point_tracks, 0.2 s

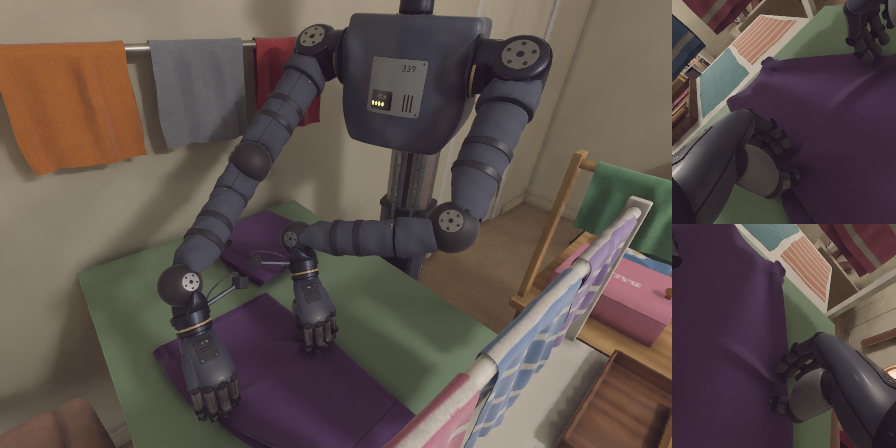R -207 315 640, -8 87 49, 63 42 -65, 29, tips 15 25 124, 21 69 125, 4 69 125, -13 69 122, -28 71 109. L -65 251 753, -9 86 50, -44 -48 76, 29, tips 15 -25 124, 21 -69 125, 4 -69 125, -13 -69 122, -28 -71 109. Base. Camera 1441, 3 -85 -53
0: (216.2, 349.8, 0.582)
1: (216.2, 385.6, 0.656)
2: (227.4, 405.6, 0.624)
3: (0.015, 0.025, 0.124)
4: (0.021, 0.069, 0.125)
5: (0.004, 0.069, 0.125)
6: (-0.013, 0.069, 0.122)
7: (-0.028, 0.071, 0.109)
10: (307.4, 297.2, 0.693)
11: (300.4, 331.2, 0.771)
12: (309.1, 348.0, 0.734)
13: (0.015, -0.025, 0.124)
14: (0.021, -0.069, 0.125)
15: (0.004, -0.069, 0.125)
16: (-0.013, -0.069, 0.122)
17: (-0.028, -0.071, 0.109)
base: (0.000, 0.000, 0.000)

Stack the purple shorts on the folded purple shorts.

0: (216.0, 349.5, 0.581)
1: (215.5, 384.5, 0.657)
2: (227.8, 406.4, 0.622)
3: (0.015, 0.022, 0.124)
4: (0.021, 0.071, 0.126)
5: (0.004, 0.071, 0.125)
6: (-0.013, 0.072, 0.122)
7: (-0.028, 0.074, 0.109)
10: (307.4, 296.9, 0.692)
11: (300.0, 330.2, 0.772)
12: (309.4, 348.6, 0.732)
13: (0.015, -0.022, 0.124)
14: (0.021, -0.071, 0.125)
15: (0.004, -0.071, 0.125)
16: (-0.013, -0.072, 0.122)
17: (-0.028, -0.074, 0.109)
